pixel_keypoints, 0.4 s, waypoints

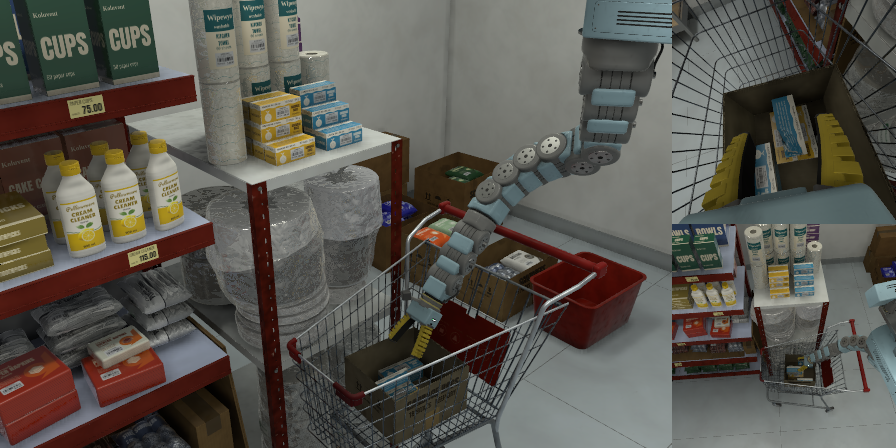R 186 343 1761, -51 86 0, -57 -34 75, 75. Base. Camera 1840, -3 -91 -42

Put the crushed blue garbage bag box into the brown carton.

done
